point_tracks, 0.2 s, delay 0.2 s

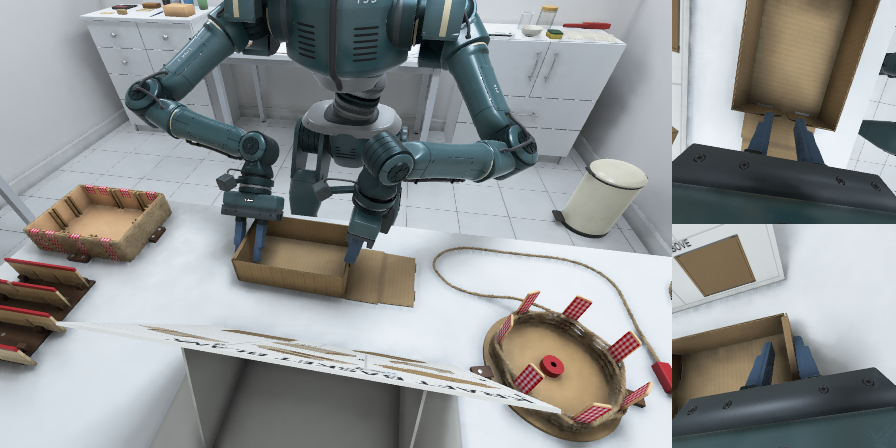R -174 60 652, -12 99 3, -98 -12 16, 28. L 31 49 625, -21 69 69, 20 -66 73, 30. Base. Camera 527, 0 -74 -68
0: (253.9, 193.2, 0.648)
1: (258.7, 254.8, 0.648)
2: (236.1, 251.5, 0.656)
10: (369.3, 202.4, 0.542)
11: (353.6, 239.7, 0.643)
12: (349.3, 258.5, 0.606)
base: (0.000, 0.000, 0.000)

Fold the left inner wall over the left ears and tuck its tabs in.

0: (250.0, 196.1, 0.650)
1: (250.4, 256.9, 0.652)
2: (237.2, 255.0, 0.656)
10: (383.4, 193.3, 0.525)
11: (361.8, 235.4, 0.620)
12: (362.7, 253.5, 0.586)
